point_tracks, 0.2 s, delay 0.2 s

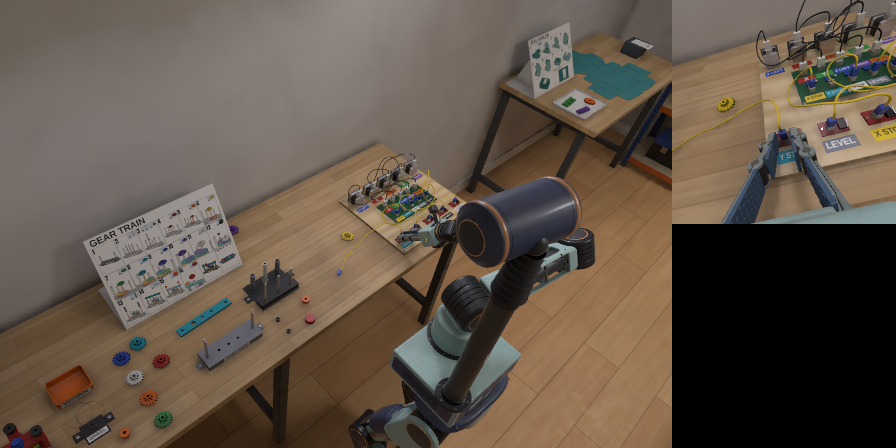R 253 43 1881, -55 9 83, 73 -43 53, 21. Base. Camera 1384, 9 -70 -71
0: (427.5, 232.6, 1.781)
1: (400.7, 237.5, 1.870)
2: (408.2, 232.4, 1.892)
base: (0.000, 0.000, 0.000)

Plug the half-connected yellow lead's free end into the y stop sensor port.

0: (430.4, 233.7, 1.772)
1: (403.4, 238.6, 1.861)
2: (410.8, 233.5, 1.883)
